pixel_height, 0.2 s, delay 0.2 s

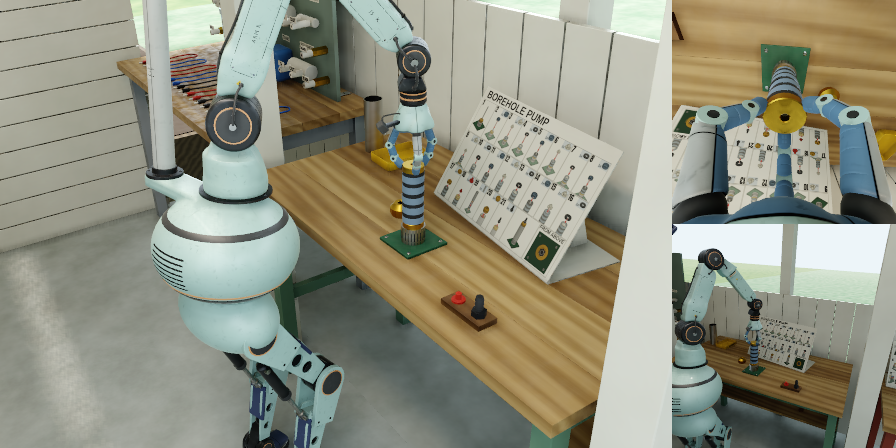R 143 669 1468, 0 100 0, -9 0 100, 45, tips 0 -29 146, 27 16 146, -26 16 146. Base. Camera 880, -3 49 87, 100 6 0

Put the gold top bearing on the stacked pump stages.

R413161217500500500487t500499500i501500500m500500500
